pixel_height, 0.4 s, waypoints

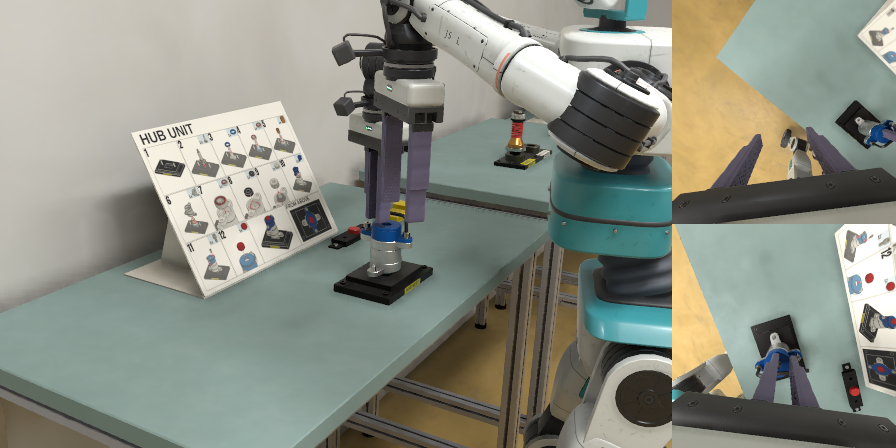R 79 402 1293, 0 100 0, -54 0 84, 19. L 93 293 992, 0 100 0, -27 0 96, 80. Base. Camera 531, 1 31 95, 100 -2 0

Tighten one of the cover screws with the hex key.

R407208129 L401201238 B500500500
